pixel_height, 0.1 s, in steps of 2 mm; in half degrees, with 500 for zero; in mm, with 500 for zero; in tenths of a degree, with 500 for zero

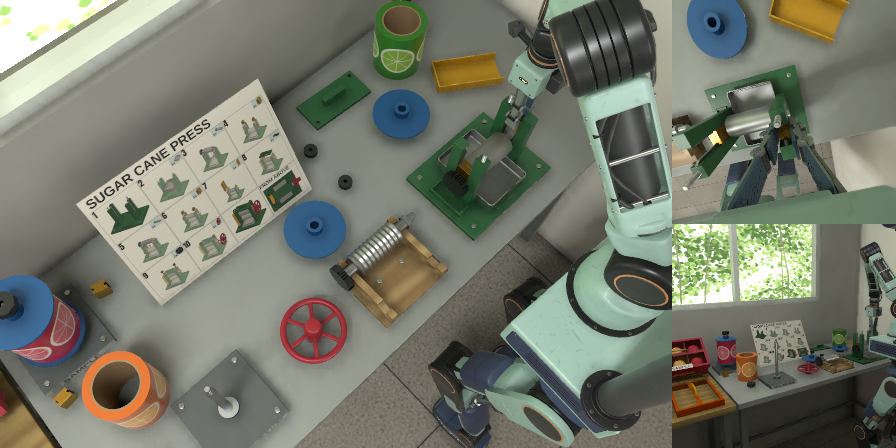R 357 1039 699, 1 100 -1, 73 0 68, 19. Base. Camera 1982, 0 91 41, 100 1 0

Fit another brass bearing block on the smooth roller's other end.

R518114471500500500491
